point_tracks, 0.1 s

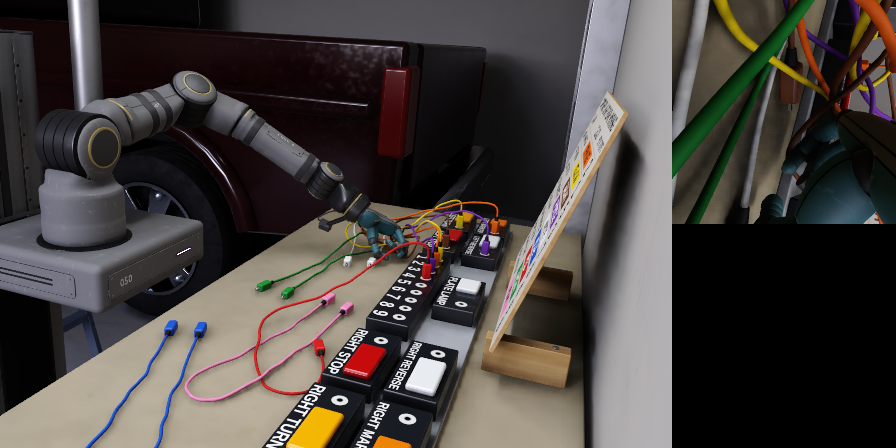R 120 73 1225, 29 87 -39, 88 -9 46, 11, tips 15 22 90, 15 56 91, 6 36 62. Base. Camera 432, 6 -95 -29
0: (375.4, 207.9, 1.272)
1: (387.3, 259.5, 1.218)
2: (400.3, 257.8, 1.232)
3: (0.015, 0.022, 0.090)
4: (0.015, 0.056, 0.091)
5: (0.006, 0.036, 0.062)
base: (0.000, 0.000, 0.000)

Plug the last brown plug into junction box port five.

0: (380.6, 208.5, 1.295)
1: (394.1, 259.3, 1.243)
2: (406.4, 257.3, 1.259)
4: (0.015, 0.056, 0.092)
5: (0.006, 0.037, 0.062)
